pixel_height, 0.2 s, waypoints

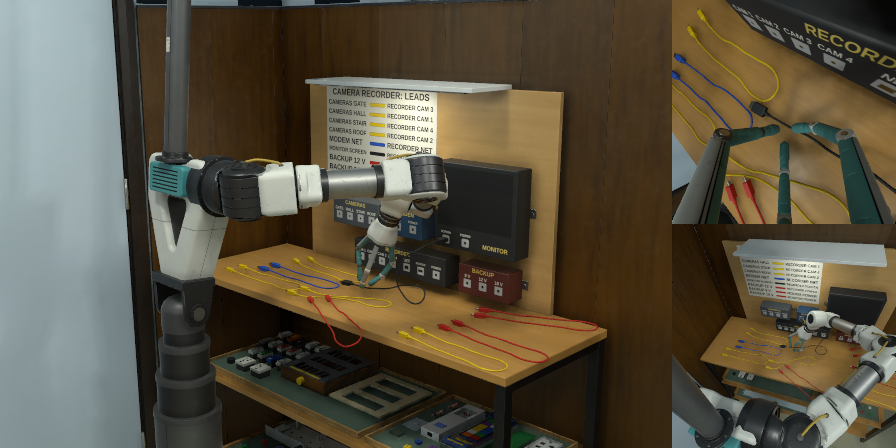R 72 691 2268, -30 90 30, 65 43 -63, 23, tips 0 -14 200, 16 11 200, -17 11 200. Base. Camera 717, 0 23 97, 100 1 0

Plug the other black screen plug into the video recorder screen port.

R362277036515501516493t500500500i497497500m504497499 B500500500
